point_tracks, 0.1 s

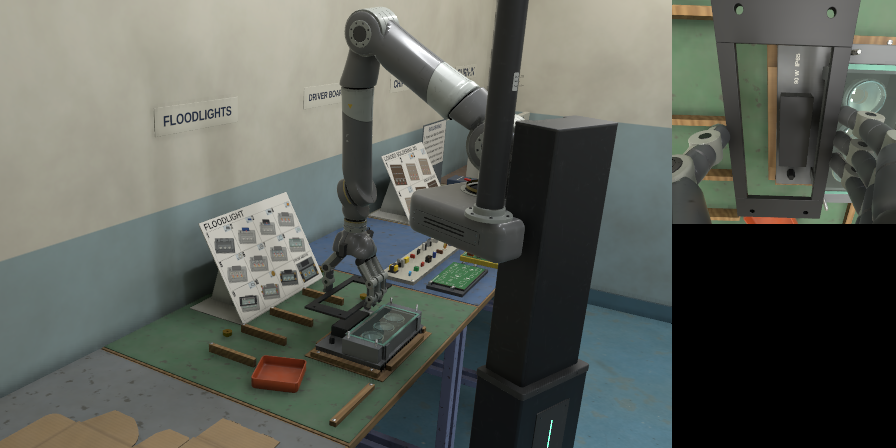R 41 181 1764, -4 95 30, 85 19 -49, 114, tips 0 -73 176, 30 65 178, 0 65 178, -30 66 178. Base. Camera 830, 4 -95 -31
0: (352.8, 248.6, 1.728)
1: (329.1, 285.0, 1.797)
2: (372.7, 297.3, 1.731)
3: (0.000, -0.073, 0.176)
4: (0.030, 0.065, 0.178)
5: (0.000, 0.065, 0.178)
6: (-0.030, 0.066, 0.178)
base: (0.000, 0.000, 0.000)

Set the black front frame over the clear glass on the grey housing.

0: (357.8, 249.4, 1.715)
1: (336.1, 286.9, 1.779)
2: (375.4, 297.8, 1.722)
3: (0.000, -0.049, 0.177)
4: (0.030, 0.053, 0.179)
5: (0.000, 0.052, 0.179)
6: (-0.030, 0.052, 0.179)
